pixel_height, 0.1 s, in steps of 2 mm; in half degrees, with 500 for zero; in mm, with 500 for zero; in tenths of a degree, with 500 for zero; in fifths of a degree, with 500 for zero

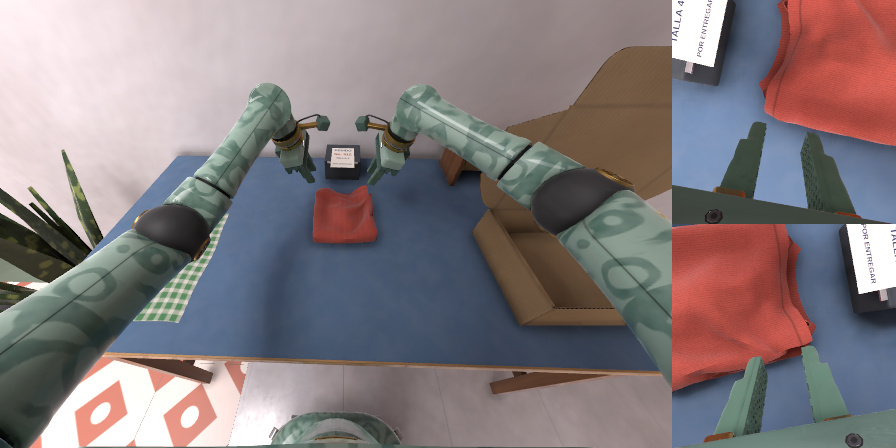R 99 372 503, -27 93 25, 4 -25 97, 30. L -70 372 512, 28 93 25, -3 27 -96, 30. Base. Head 0 49. Camera 1293, 0 75 66, 100 0 0

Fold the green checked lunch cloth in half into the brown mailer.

R371174460500500500500 L309172461500500500500 B500520500
